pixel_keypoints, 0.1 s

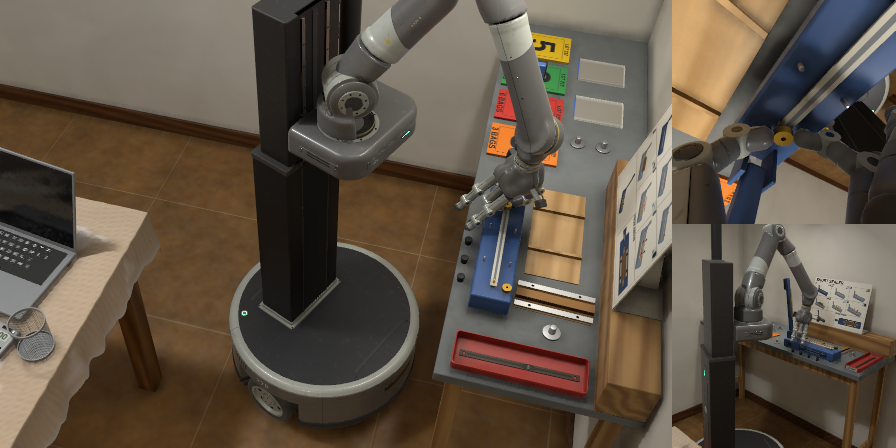R 419 -43 1981, -8 54 83, -94 23 -24, 20, tips 0 -23 158, 30 115 164, 0 20 160, -30 115 165. Base. Camera 1495, 2 -67 -74

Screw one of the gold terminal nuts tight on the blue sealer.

R681429500671471499664474501t500502500i500509492m500499500r500510492 B500500500
